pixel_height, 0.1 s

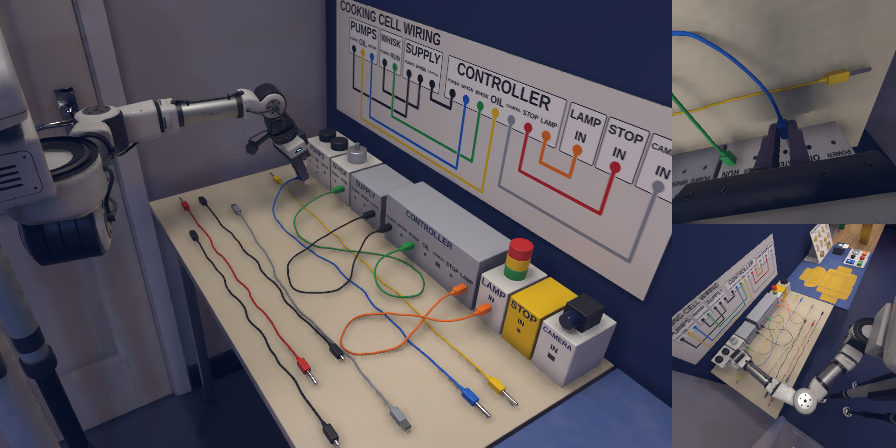R -87 660 1214, 29 94 19, -52 -1 86, 13. Base. Camera 715, 0 56 83, 100 0 0

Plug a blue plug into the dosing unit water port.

R303173054500500500487
